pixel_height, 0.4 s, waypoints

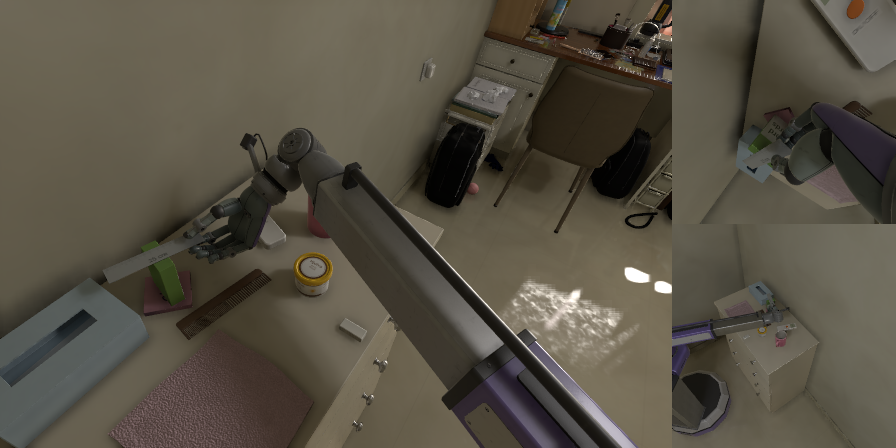R -191 494 441, -77 0 -64, -6 100 7, 16, tips 15 33 122, 22 65 122, 5 63 123, -13 58 120, -28 62 108. Camera 602, 6 70 71, 100 -9 0

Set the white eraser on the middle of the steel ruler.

R194237107500500500511t500495500i499506500m500504500r500509500l500509500
